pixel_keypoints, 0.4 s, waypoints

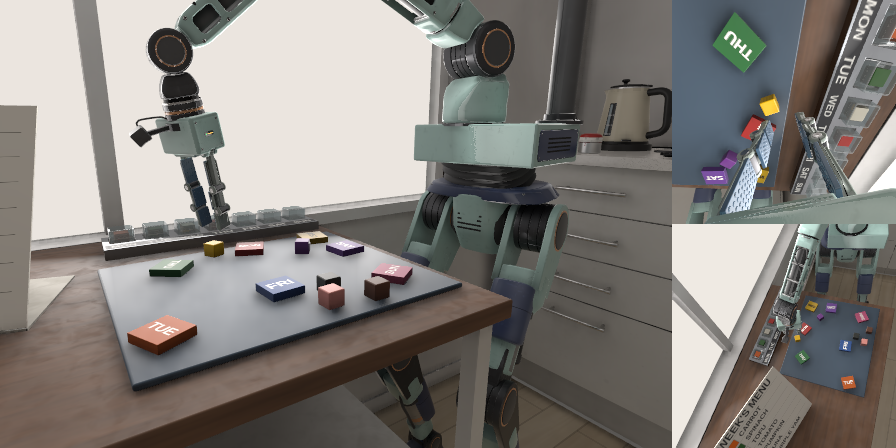R -229 -16 757, 12 91 39, -83 -12 54, 38. Base. Camera 235, 0 -97 -23

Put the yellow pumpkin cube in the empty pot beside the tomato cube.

R357396465388496473365490470 B500500500
